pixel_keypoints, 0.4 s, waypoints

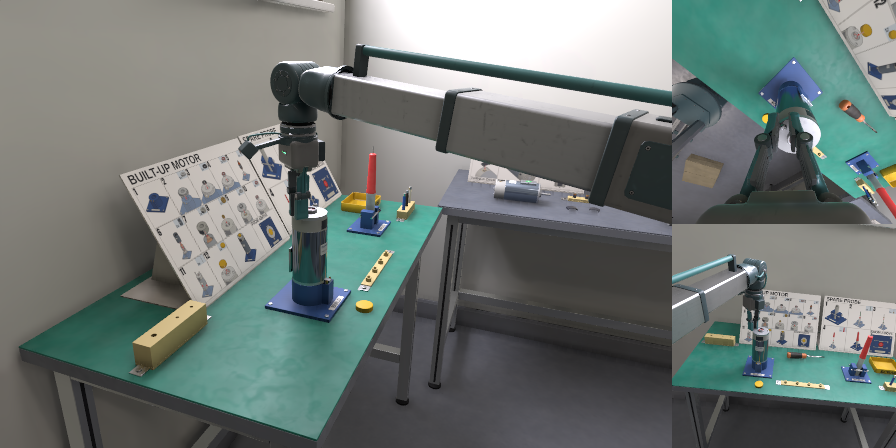R -70 -27 895, -2 94 35, -47 -32 82, 12. Base. Camera 500, 2 -94 -35

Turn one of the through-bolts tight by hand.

R465383495475479507456477484
